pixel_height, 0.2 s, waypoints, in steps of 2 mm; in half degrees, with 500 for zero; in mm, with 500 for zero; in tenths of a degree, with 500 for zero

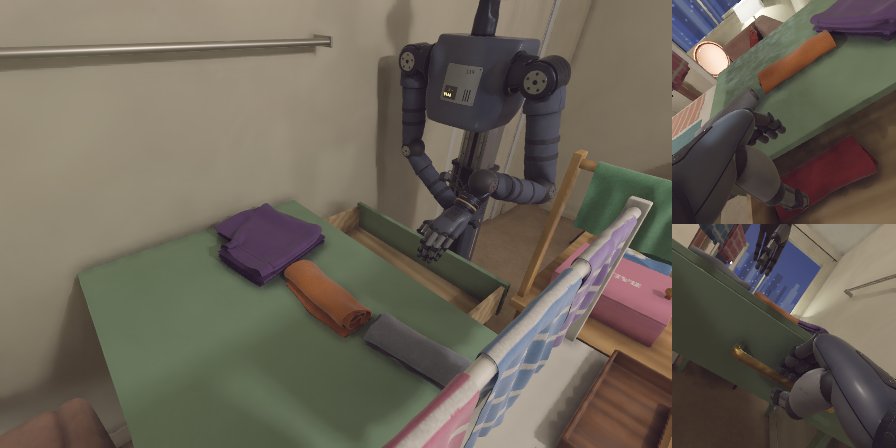R 355 736 1039, -47 72 -51, -55 -69 -47, 11, tips 15 32 124, 20 61 125, 3 55 123, -13 56 120, -28 61 109. L 288 568 799, -12 99 3, 76 7 64, 84, tips 15 3 125, 21 -96 125, 4 -96 125, -13 -97 122, -27 -96 106. Base. Camera 1441, 1 53 85, 100 -3 0

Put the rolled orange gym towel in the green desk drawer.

R426247353499500500515t500490501i501509500m501513502r500511501l500510501 L432248437499500501499t500500500i500499500m500500500r500500500l500498500 B499500500
